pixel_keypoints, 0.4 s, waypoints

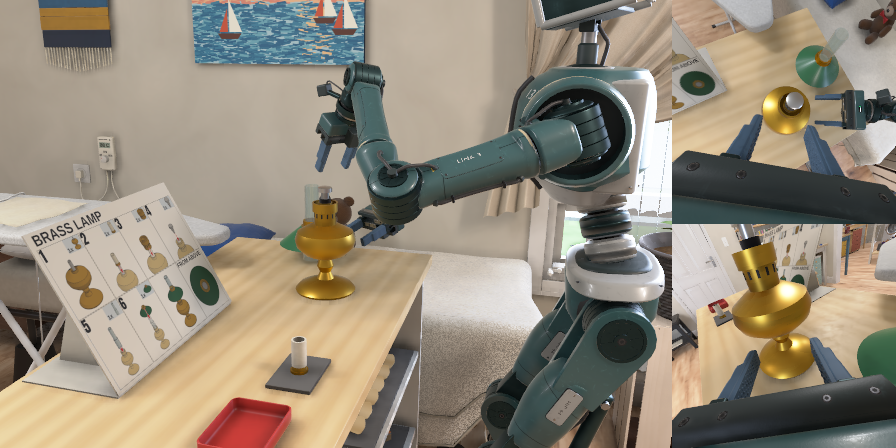R 44 32 1583, -71 44 -55, -67 -18 72, 66. L -6 -129 1397, -28 72 64, 83 -15 54, 55. Base. Camera 566, 0 -96 -27

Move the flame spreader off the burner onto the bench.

R543512496525545490498534488 L511340529509404527480409528 B500500500
